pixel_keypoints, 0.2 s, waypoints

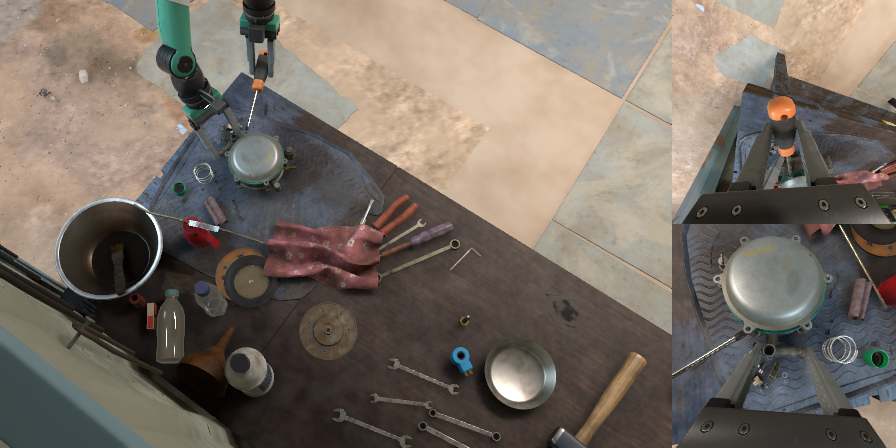R -247 -181 1477, 30 60 74, -74 64 -22, 60. L -172 -357 1501, -5 66 75, 98 16 -7, 33. Base. Camera 1351, -1 -35 -94

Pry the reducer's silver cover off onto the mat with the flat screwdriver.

R368322500403367499380394500 L429213493434282494425280492 B500500500
